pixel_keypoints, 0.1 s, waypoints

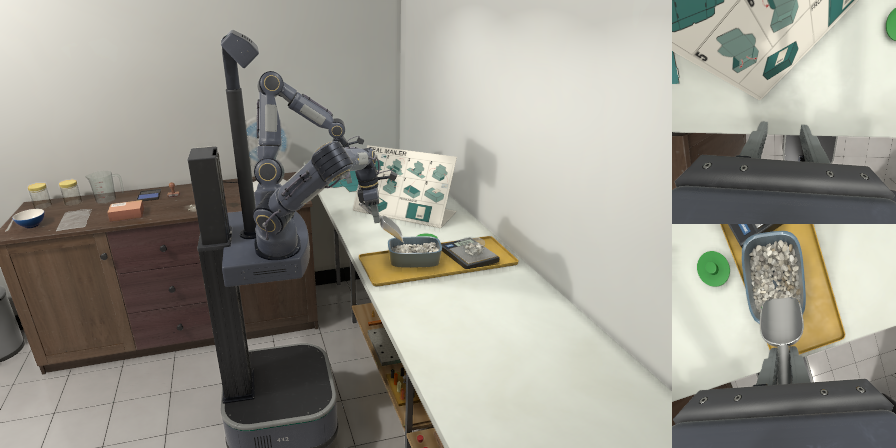R 144 -21 1803, 23 88 41, -5 43 -90, 16. L 51 -194 2175, 21 87 44, 15 41 -90, 46. Base. Camera 935, -4 -90 -43

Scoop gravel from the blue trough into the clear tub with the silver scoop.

R543468515547512512548516520 L505391500512434500510427500 B500500500
